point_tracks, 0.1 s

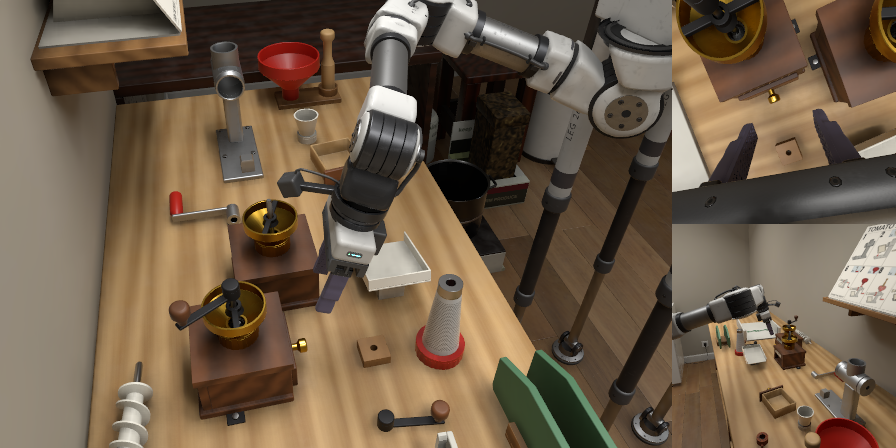R -16 80 793, -31 75 59, -7 -63 77, 61. Camera 714, 0 -75 -66
0: (352.9, 214.6, 0.723)
1: (324.8, 305.8, 0.762)
2: (321.5, 262.2, 0.825)

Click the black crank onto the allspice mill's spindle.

0: (364.1, 225.7, 0.724)
1: (343.2, 320.6, 0.755)
2: (323.4, 281.1, 0.811)
